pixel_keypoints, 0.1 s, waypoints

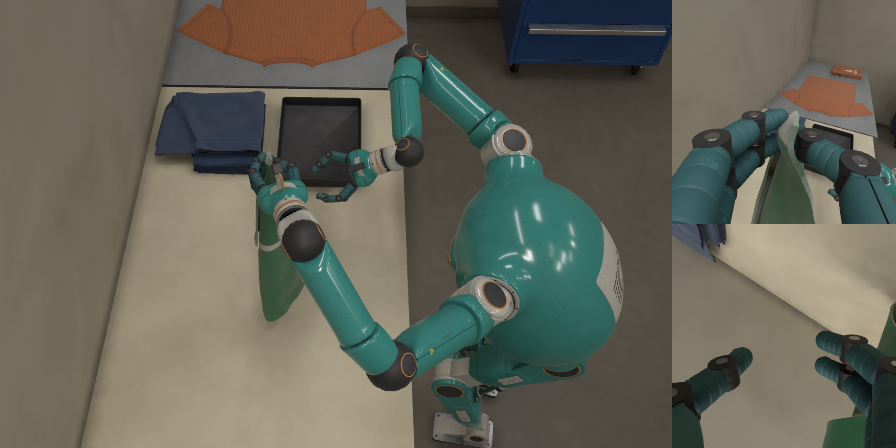R -38 -102 1813, -88 28 39, 27 96 -7, 50, tips 0 -34 146, 12 33 147, -12 33 146. L -131 -116 1419, -32 -62 72, 94 -27 19, 0, tips 0 8 146, 12 -5 147, -12 -6 148. Base. Camera 1651, 0 -58 -81

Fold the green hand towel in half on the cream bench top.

R527414500481418500487455500t500500500i500501500m500500500 L448463500437405500425410499t500484493i500510496m500513494 B500500500
